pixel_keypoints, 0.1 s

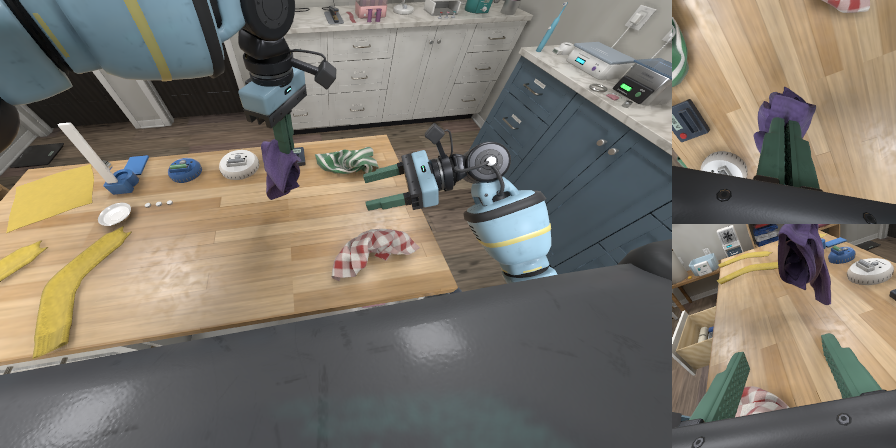R 73 -70 493, -94 19 28, 1 -81 59, 68. L -96 -153 456, 0 57 82, -43 74 -52, 3. Base. Head -10 55. Camera 1380, 0 -58 -82

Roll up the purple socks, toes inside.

R594428500 L442308572452400561456393553 B500500500
